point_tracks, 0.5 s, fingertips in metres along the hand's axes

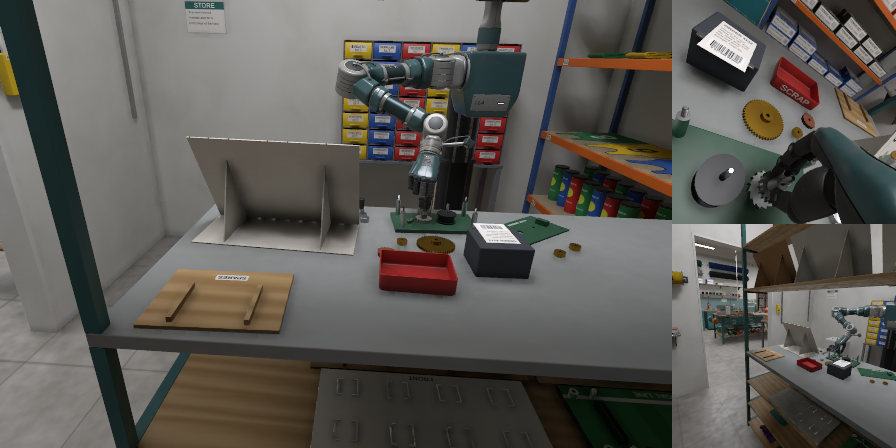R 258 -60 1146, -6 92 39, -34 35 -87, 9, tips 15 34 124, 24 59 125, 7 58 125, -10 43 56, -22 42 51. Base. Camera 455, 2 -92 -39
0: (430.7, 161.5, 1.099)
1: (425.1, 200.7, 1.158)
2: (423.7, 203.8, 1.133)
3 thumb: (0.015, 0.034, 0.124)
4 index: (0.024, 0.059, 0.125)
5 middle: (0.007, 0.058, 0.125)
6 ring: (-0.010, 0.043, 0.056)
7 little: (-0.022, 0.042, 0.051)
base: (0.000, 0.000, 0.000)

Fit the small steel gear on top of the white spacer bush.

0: (430.8, 161.5, 1.099)
1: (425.6, 200.1, 1.163)
2: (423.6, 204.3, 1.129)
3 thumb: (0.015, 0.028, 0.125)
4 index: (0.024, 0.066, 0.126)
5 middle: (0.007, 0.066, 0.126)
6 ring: (-0.010, 0.042, 0.058)
7 little: (-0.021, 0.042, 0.051)
